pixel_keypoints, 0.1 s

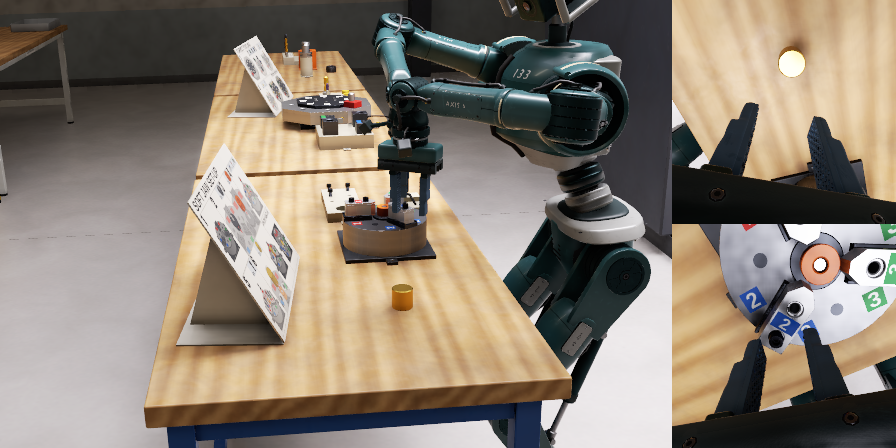R 146 -76 1901, 2 95 32, 17 -32 93, 32. L 137 -31 1623, 2 95 31, -91 -11 40, 42. Base. Camera 692, -2 -95 -32

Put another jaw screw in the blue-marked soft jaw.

R556358523554442523557433522 L573380500 B500500500
